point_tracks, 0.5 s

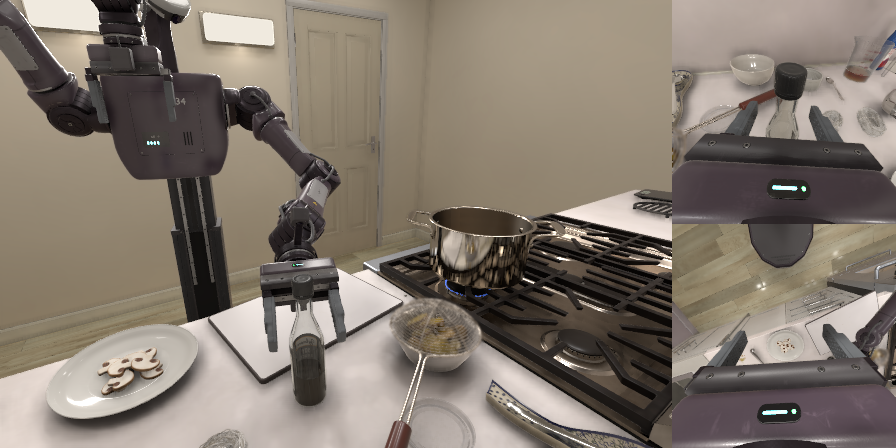R -384 -210 655, 2 95 32, 96 -10 26, 110. L -37 140 427, 19 56 -81, -98 8 -17, 75. Camera 384, -2 -95 -32
0: (123.9, 46.1, 0.617)
1: (99.2, 115.7, 0.639)
2: (173.5, 114.3, 0.672)
10: (296.8, 270.0, 0.524)
11: (268.2, 339.1, 0.419)
12: (342.7, 328.7, 0.436)

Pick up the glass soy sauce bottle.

0: (123.9, 46.2, 0.617)
1: (99.2, 115.7, 0.639)
2: (173.6, 114.2, 0.672)
10: (298.8, 288.0, 0.534)
11: (271.3, 359.8, 0.429)
12: (344.1, 348.8, 0.446)
